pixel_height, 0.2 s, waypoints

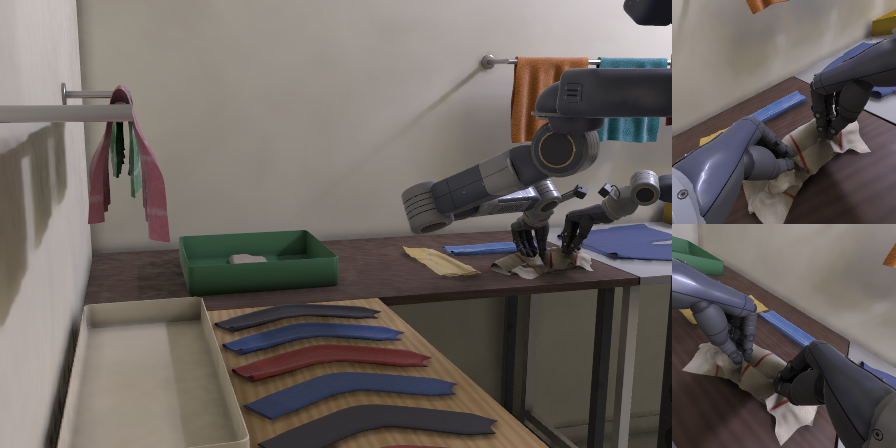R 584 417 1832, -35 94 -1, -55 -19 81, 0, tips 15 42 125, 22 49 125, 4 52 126, -13 47 122, -28 49 110. L 506 416 1799, 26 94 23, 16 20 -97, 0, tips 15 -41 126, 21 -54 127, 4 -49 126, -13 -46 122, -27 -49 109. Base. Camera 468, 0 19 98, 100 0 0

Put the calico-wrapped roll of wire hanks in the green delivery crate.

R568250047501500501500t502515495i498492497m500495498r500500500l500500500 L540252048501500500500t501483494i499511496m501505497r500500500l500500500 B500500500
